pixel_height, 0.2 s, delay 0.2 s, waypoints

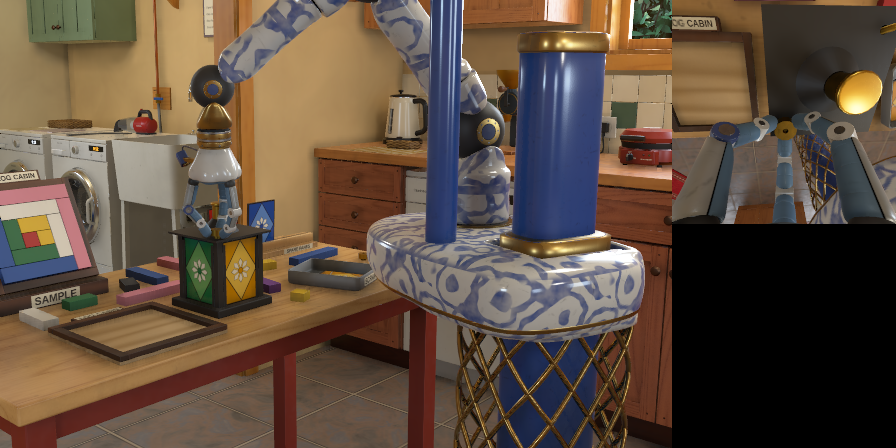R -212 279 1421, -1 100 10, 95 -2 32, 20, tips 0 -17 146, 17 9 147, -15 10 146. Base. Camera 441, 0 19 98, 100 0 0

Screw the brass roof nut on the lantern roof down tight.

R216227162502465497506t500497501i503501500m497502500 B499500500
